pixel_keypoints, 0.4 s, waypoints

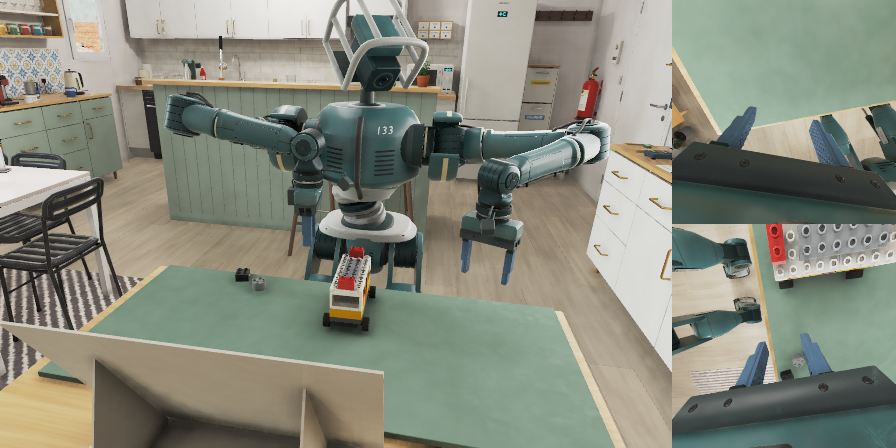R -61 28 1026, -1 93 36, -9 36 -93, 45. L 315 101 952, 0 93 37, -79 -23 57, 75. Base. Camera 546, 1 -93 -36

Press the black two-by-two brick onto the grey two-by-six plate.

R408463552413526549409542552 L654491500626561500669580500 B500500500
